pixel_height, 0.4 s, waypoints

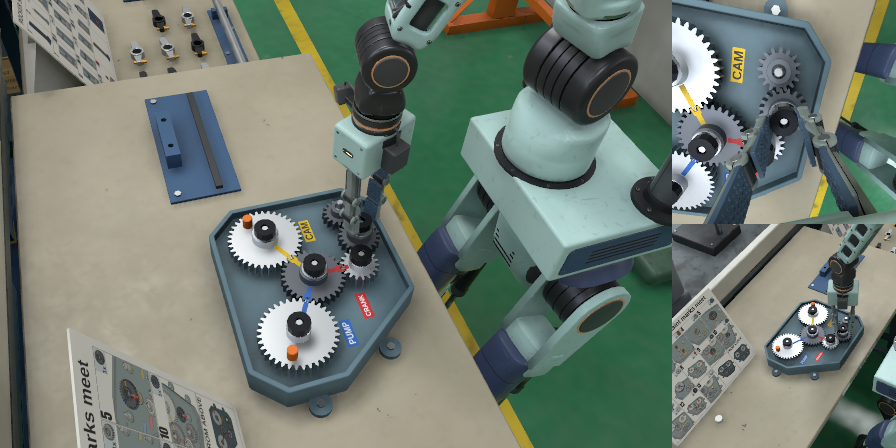R 90 727 653, 0 100 0, 71 -1 70, 31. Base. Camera 828, 5 75 65, 100 -7 0

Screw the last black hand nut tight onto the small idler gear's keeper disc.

R361213101499500501515 B500500500
